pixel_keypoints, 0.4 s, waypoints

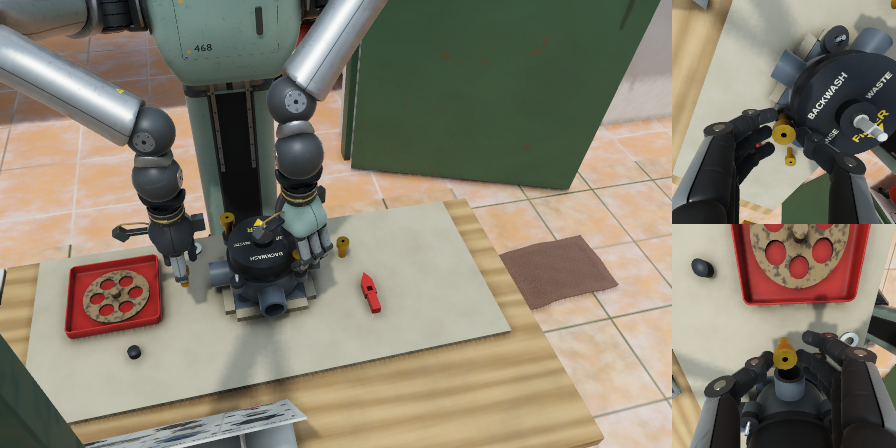R -291 85 1039, -4 68 73, -29 -71 64, 21, tips 0 -19 145, 23 29 147, 0 20 147, -23 29 147. L -66 51 1008, -4 67 74, -67 -57 48, 25, tips 0 22 145, 23 -16 145, 0 -21 147, -23 -17 146. Base. Camera 930, 4 -68 -73

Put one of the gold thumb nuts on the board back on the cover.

R347470447361546459353533446t500507498i500500500m500489496r500500500 L463469497453524500473552494t500507500i500490501m500494500r500492501 B500500500
